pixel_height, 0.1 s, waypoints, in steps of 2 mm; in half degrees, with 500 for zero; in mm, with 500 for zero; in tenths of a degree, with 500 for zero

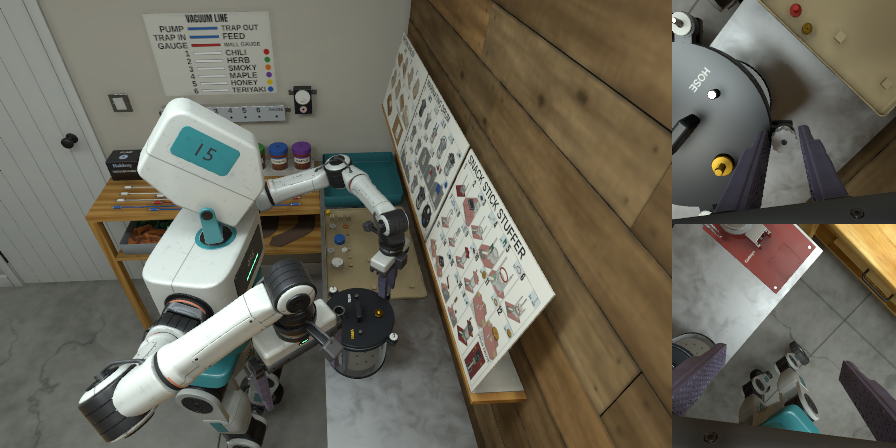R -67 702 378, 0 100 0, -81 0 -58, 128. L 142 940 788, 0 100 0, 61 -1 79, 33. Base. Camera 1997, 0 66 75, 100 1 0

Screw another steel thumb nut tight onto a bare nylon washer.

R301378647501499500500 L386288528500499500491 B500500500
